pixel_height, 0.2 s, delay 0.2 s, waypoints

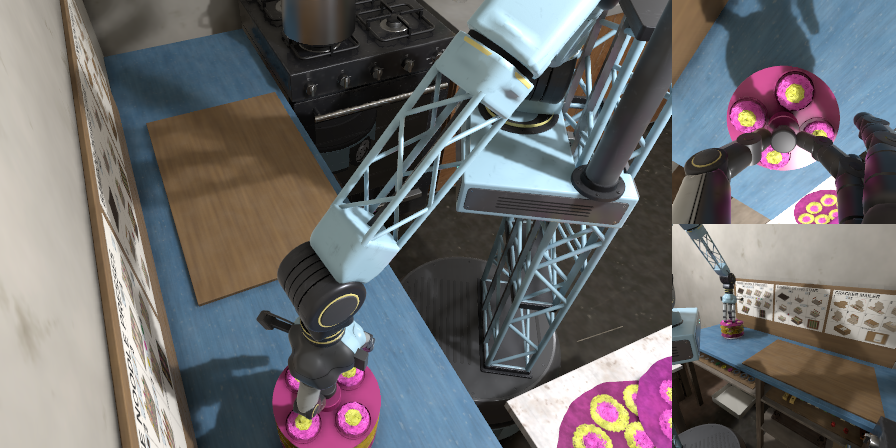R -21 772 345, 0 100 1, 45 0 89, 28, tips 0 -27 176, 30 94 177, 0 24 178, -30 95 176. Base. Camera 947, -1 75 66, 100 1 0

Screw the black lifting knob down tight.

R325383175500459500503t500499500i500500500m500501500r500500500 B500500500
